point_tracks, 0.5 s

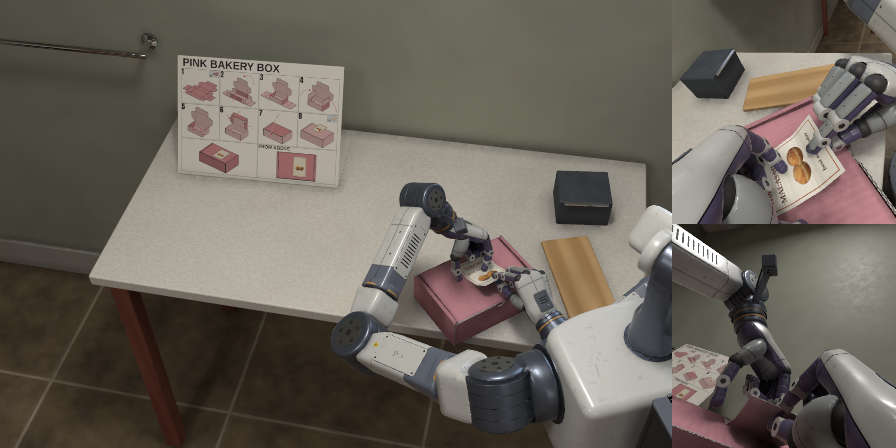R 340 112 1862, -51 -28 81, -13 -91 -39, 0, tips 15 39 125, 18 50 125, 6 45 62, -10 43 56, -22 42 51. L 290 99 1894, 9 89 45, -87 29 -39, 33, tips 15 -13 124, 16 -79 125, 6 -43 74, -10 -41 66, -21 -39 60. Camera 1540, -5 -69 -72
0: (537.2, 296.4, 1.765)
1: (497.6, 280.8, 1.866)
2: (497.0, 272.3, 1.858)
3: (0.015, 0.039, 0.125)
4: (0.018, 0.050, 0.125)
5: (0.006, 0.045, 0.062)
6: (-0.010, 0.043, 0.056)
7: (-0.022, 0.042, 0.051)
10: (469.6, 219.4, 1.840)
11: (461.0, 273.4, 1.884)
12: (481.1, 265.7, 1.905)
13: (0.015, -0.013, 0.124)
14: (0.016, -0.079, 0.125)
15: (0.006, -0.043, 0.074)
16: (-0.010, -0.041, 0.066)
17: (-0.021, -0.039, 0.060)

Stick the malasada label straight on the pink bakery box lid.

0: (536.7, 296.0, 1.765)
1: (497.0, 280.5, 1.867)
2: (496.5, 272.0, 1.859)
3: (0.017, 0.050, 0.121)
4: (0.019, 0.042, 0.121)
7: (-0.021, 0.041, 0.052)
10: (469.4, 222.0, 1.845)
11: (459.9, 276.0, 1.888)
12: (480.5, 268.4, 1.909)
13: (0.015, -0.013, 0.125)
14: (0.014, -0.082, 0.126)
